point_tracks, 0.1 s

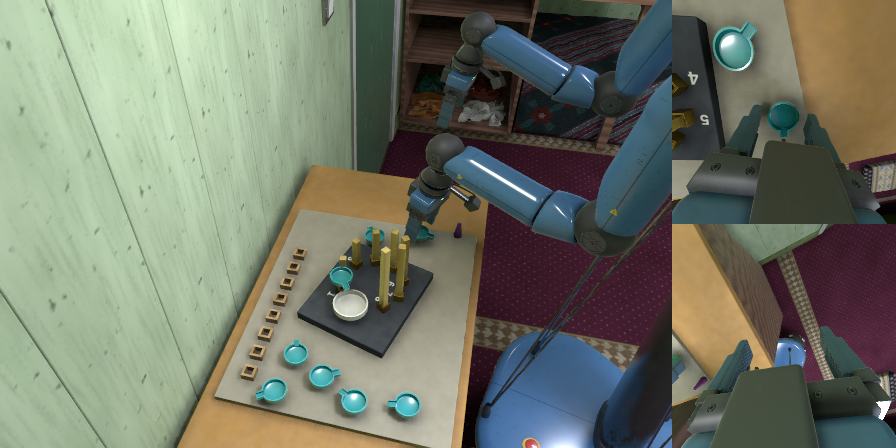R 286 -280 1421, -12 66 74, 47 -62 63, 94. L 188 4 1276, -11 64 76, 64 -54 54, 60. Camera 935, -3 -73 -69
0: (463.6, 69.1, 1.333)
1: (441.6, 122.1, 1.385)
2: (457.2, 99.7, 1.457)
10: (431.7, 188.2, 1.184)
11: (428.9, 215.4, 1.297)
12: (408.9, 234.9, 1.254)

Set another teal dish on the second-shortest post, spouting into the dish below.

0: (463.5, 69.1, 1.333)
1: (441.5, 122.2, 1.385)
2: (457.1, 99.7, 1.457)
10: (431.1, 192.8, 1.194)
11: (428.3, 219.3, 1.307)
12: (408.5, 238.8, 1.264)
